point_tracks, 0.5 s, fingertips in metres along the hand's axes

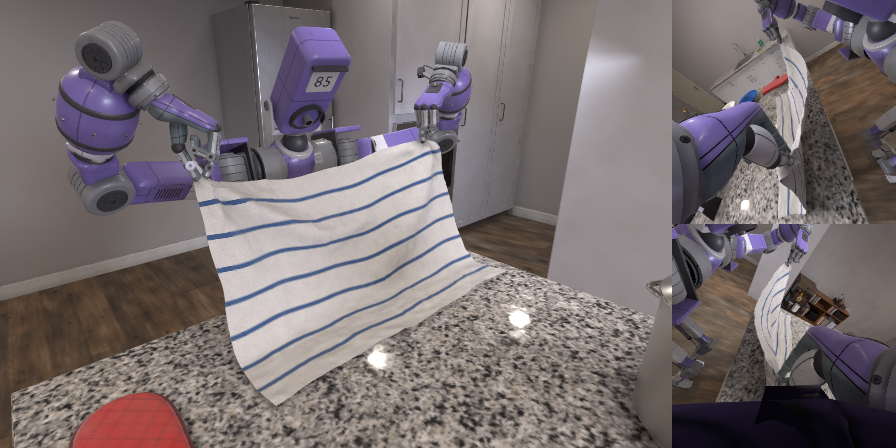R -234 -88 703, 1 94 34, 93 -14 35, 0, tips 15 39 123, 17 53 124, 7 45 63, -10 43 56. L 227 -222 1038, 2 94 34, 59 -29 76, 0, tips 15 -38 126, 17 -52 126, 6 -45 63, -10 -43 56. Camera 476, -2 -94 -34
0: (191.0, 100.5, 0.662)
1: (194.3, 173.0, 0.699)
2: (206.3, 171.9, 0.706)
3 thumb: (0.015, 0.039, 0.123)
4 index: (0.017, 0.053, 0.124)
5 middle: (0.007, 0.045, 0.063)
6 ring: (-0.010, 0.043, 0.056)
10: (426.2, 87.5, 0.997)
11: (425.1, 136.2, 1.045)
12: (421.8, 137.2, 1.030)
13 thumb: (0.015, -0.038, 0.126)
14 index: (0.017, -0.052, 0.126)
15 middle: (0.006, -0.045, 0.063)
16 ring: (-0.010, -0.043, 0.056)

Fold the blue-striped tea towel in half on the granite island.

0: (208.8, 147.6, 0.669)
1: (210.8, 216.1, 0.710)
2: (222.5, 214.6, 0.717)
3 thumb: (0.016, 0.051, 0.119)
4 index: (0.019, 0.041, 0.119)
10: (437.5, 119.1, 1.009)
11: (432.6, 165.4, 1.062)
12: (429.6, 166.8, 1.046)
13 thumb: (0.017, -0.060, 0.118)
14 index: (0.020, -0.033, 0.118)
